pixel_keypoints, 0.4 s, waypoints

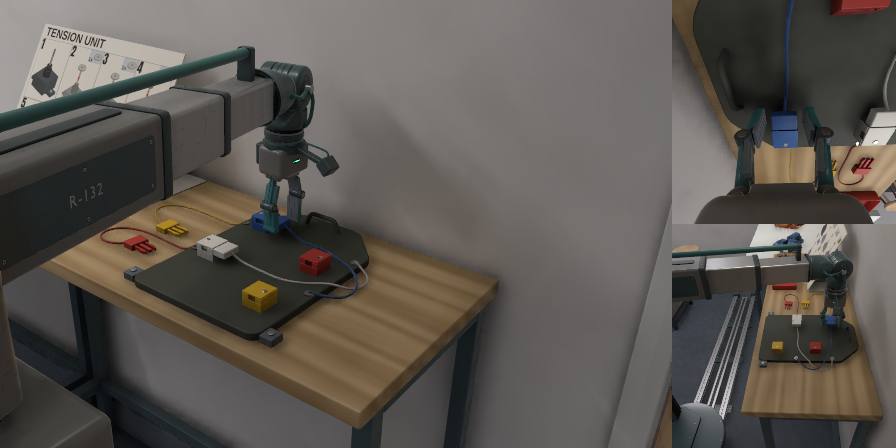R -90 -10 1206, -5 90 44, -58 33 -74, 48. Camera 556, 4 -90 -43

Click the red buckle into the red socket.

R434371489450464487418481492
